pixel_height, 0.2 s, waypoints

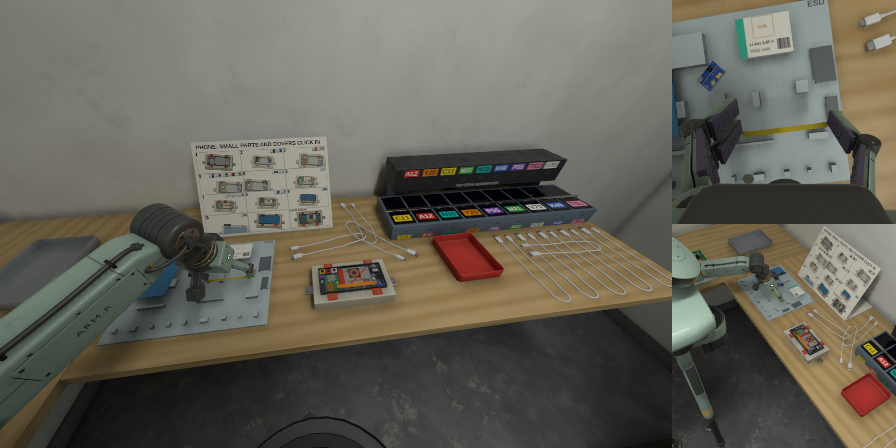R -261 450 381, -4 90 44, 100 4 0, 99. Base. Camera 518, 0 62 79, 100 0 0

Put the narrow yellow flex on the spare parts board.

R227277047500500501498
